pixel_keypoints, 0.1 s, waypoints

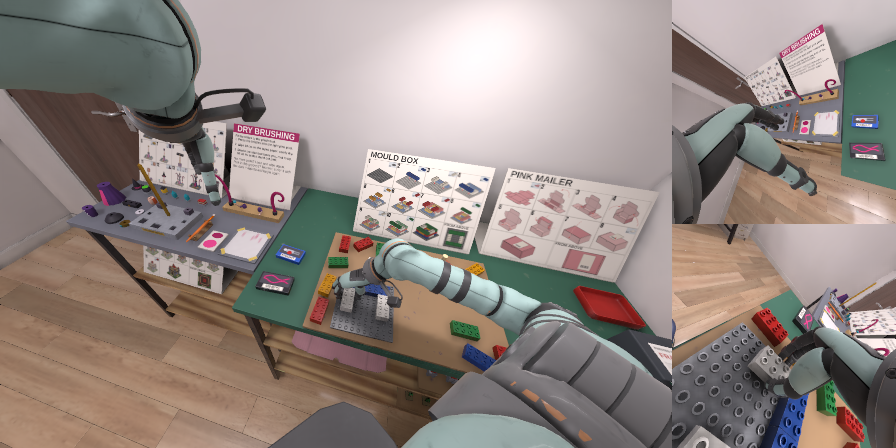R 33 199 611, -6 74 67, -98 -16 9, 27, tips 13 19 104, 18 59 105, 3 58 105. L -196 -66 346, -6 74 67, 52 60 -61, 81, tips 13 10 103, 18 -89 104, 3 -90 105. Base. Camera 594, 6 -74 -67

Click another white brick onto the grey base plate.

R516569506516610506505607504t501529489i499482494m501490497 L341306506379461504368414504 B500500500
